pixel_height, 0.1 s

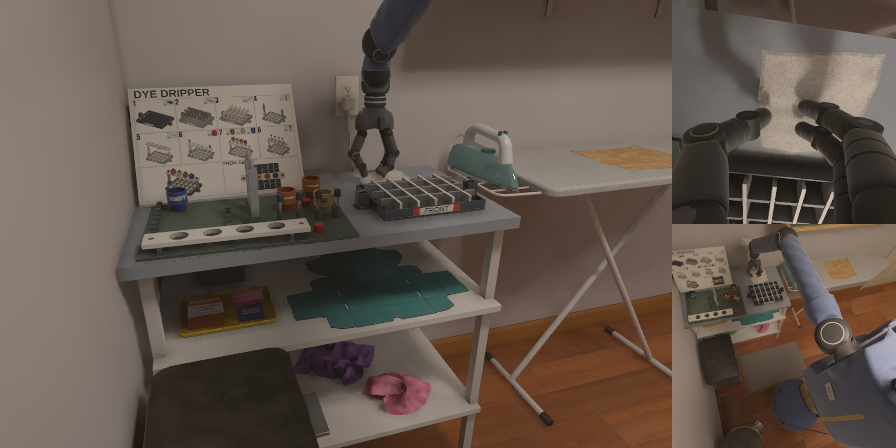R 105 368 1263, 0 100 -1, 94 1 35, 30, tips 0 -27 177, 15 26 178, -15 25 178. Base. Camera 402, 0 39 92, 100 0 0

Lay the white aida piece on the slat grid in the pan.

R372173021500500500501t500500500i500501500m500500500 B500500500
